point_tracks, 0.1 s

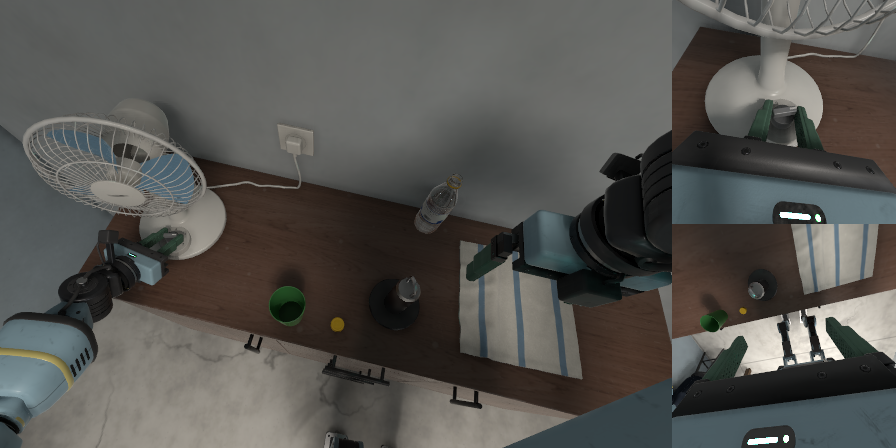R 229 71 384, -6 44 90, 97 23 -5, 110. L -385 30 732, 28 -49 82, 93 36 -10, 31. Camera 745, 6 -44 -89
0: (603.1, 243.4, 0.276)
1: (469.6, 268.7, 0.387)
2: (576.4, 293.8, 0.381)
10: (127.0, 267.1, 0.633)
11: (179.3, 239.7, 0.729)
12: (160.0, 231.7, 0.735)

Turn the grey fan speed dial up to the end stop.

0: (603.0, 243.1, 0.277)
1: (469.6, 268.5, 0.387)
2: (576.4, 293.6, 0.381)
10: (121.8, 263.1, 0.637)
11: (178.2, 240.5, 0.730)
12: (162.8, 230.8, 0.738)
